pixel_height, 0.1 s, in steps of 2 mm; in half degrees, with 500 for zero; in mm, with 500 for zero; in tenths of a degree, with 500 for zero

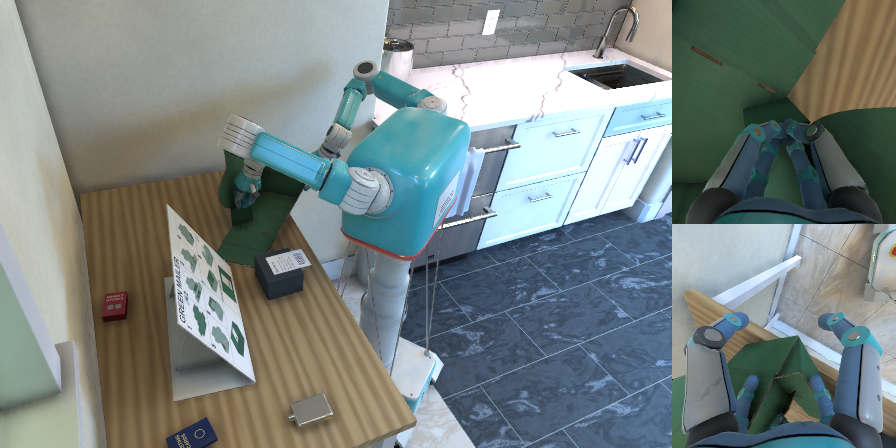R -33 994 1526, -47 88 7, 1 9 -100, 97, tips 0 -56 123, 55 0 123, 0 55 123, -54 0 123. L -244 985 1331, -31 95 -5, -40 -18 -90, 3, tips 0 8 125, 2 0 121, 0 -8 124, -5 0 126. Base. Camera 1870, 4 62 79, 100 -7 0

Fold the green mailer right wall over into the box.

R304177438501503503492t500505500i495500500m500495500r505500500 L239207436499500499497t500491495i495500498m500512494r513500493 B500500500
